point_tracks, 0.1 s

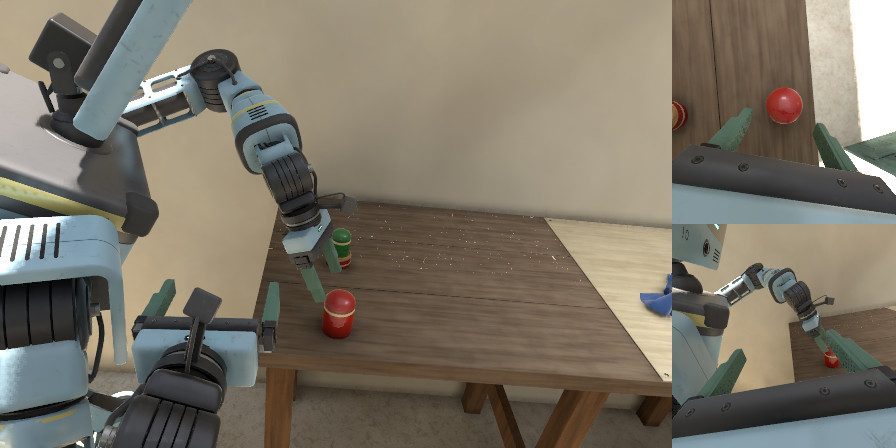R -133 80 549, -1 -45 89, 100 3 2, 110. L -16 104 876, 32 87 37, -29 47 -84, 84. Base. Camera 647, 10 -85 -51
0: (192.6, 367.1, 0.442)
1: (163.3, 290.6, 0.548)
2: (276.1, 293.8, 0.550)
10: (304.1, 222.5, 0.831)
11: (317.0, 295.9, 0.832)
12: (334.5, 264.1, 0.919)
base: (0.000, 0.000, 0.000)

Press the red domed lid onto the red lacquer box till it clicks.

0: (192.9, 367.2, 0.442)
1: (163.5, 290.8, 0.548)
2: (276.3, 293.9, 0.551)
10: (308.0, 236.4, 0.843)
11: (320.8, 308.8, 0.844)
12: (337.7, 276.2, 0.931)
